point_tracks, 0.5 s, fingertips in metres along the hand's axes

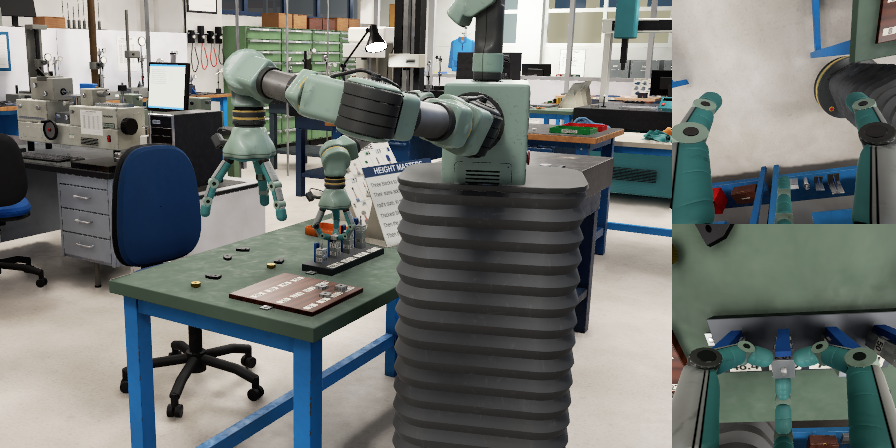R -3 43 2217, 0 98 21, 91 -9 41, 25, tips 0 -22 132, 18 10 132, -18 9 132. L -157 -31 1422, -1 98 21, 22 -21 95, 142, tips 0 82 147, 71 -41 147, -71 -41 147. Base. Camera 582, 1 -98 -22
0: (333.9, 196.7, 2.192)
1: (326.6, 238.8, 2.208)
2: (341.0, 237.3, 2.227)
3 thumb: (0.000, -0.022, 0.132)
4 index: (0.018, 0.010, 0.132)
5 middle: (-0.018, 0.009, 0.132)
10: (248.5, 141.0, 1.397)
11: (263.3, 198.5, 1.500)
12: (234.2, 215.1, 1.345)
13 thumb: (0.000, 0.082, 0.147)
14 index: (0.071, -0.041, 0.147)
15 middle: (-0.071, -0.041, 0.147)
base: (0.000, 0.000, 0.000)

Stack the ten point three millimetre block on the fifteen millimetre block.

0: (333.9, 200.6, 2.195)
1: (326.0, 242.6, 2.210)
2: (341.5, 241.0, 2.230)
3 thumb: (0.000, -0.024, 0.132)
4 index: (0.020, 0.011, 0.132)
5 middle: (-0.020, 0.010, 0.132)
10: (248.5, 140.9, 1.396)
11: (263.4, 198.4, 1.500)
12: (234.3, 215.1, 1.345)
